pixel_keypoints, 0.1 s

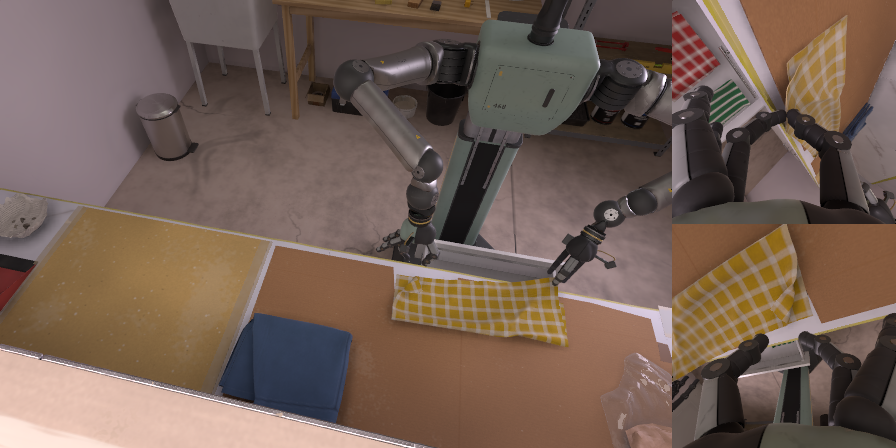R 224 95 1176, 6 72 69, -88 -29 38, 34, tips 0 -27 145, 23 103 129, 0 25 146, -23 102 130. L 655 166 1241, -46 83 31, -48 6 -88, 0, tips 0 11 144, 23 -83 143, 0 -3 144, -23 -82 143. Base. Camera 1979, 1 -61 -79

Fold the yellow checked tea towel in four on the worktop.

R581504500586553501570545498t500500500i500500500m500501500r500500500 L746533488719583492719580492t500491496i500504502m500511495r500503501 B500500500
